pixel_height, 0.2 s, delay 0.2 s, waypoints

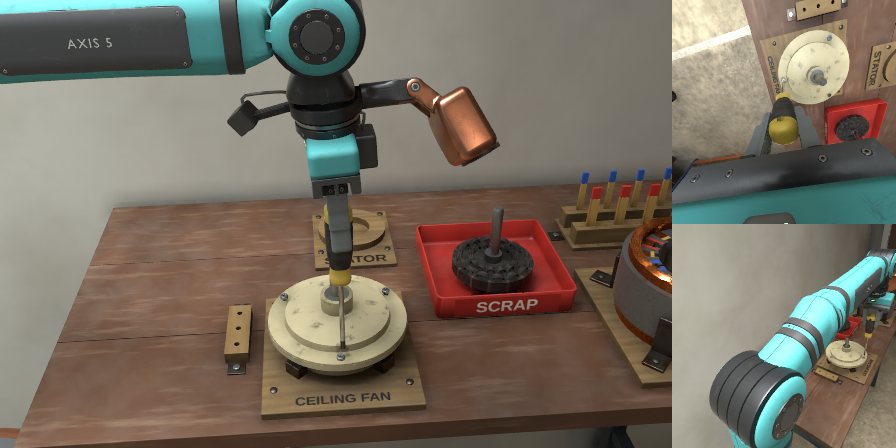R -7 399 618, 7 100 0, -8 0 100, 31. Camera 639, -1 53 84, 100 3 0

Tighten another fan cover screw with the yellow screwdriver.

R388202253500438500491
